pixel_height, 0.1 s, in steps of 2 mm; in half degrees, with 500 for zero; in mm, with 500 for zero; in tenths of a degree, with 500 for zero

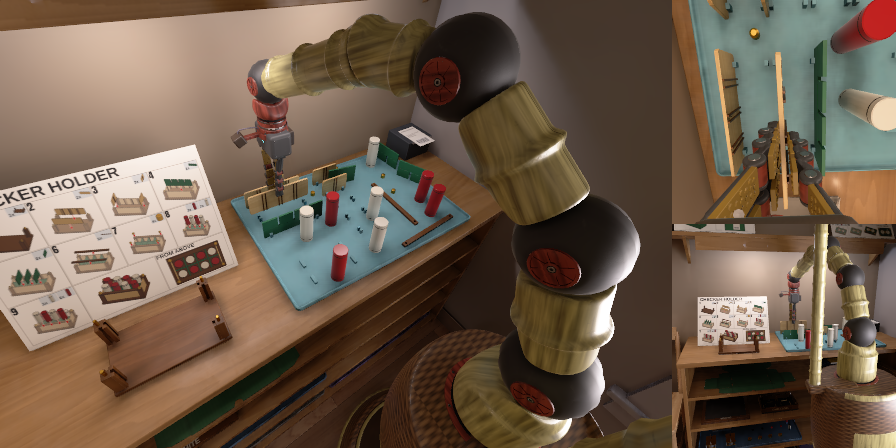R -119 544 649, 0 100 0, 55 0 -84, 7. Base. Camera 1458, 5 72 69, 100 -7 0

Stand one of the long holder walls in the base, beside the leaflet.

R271186474500500500493 B500500500
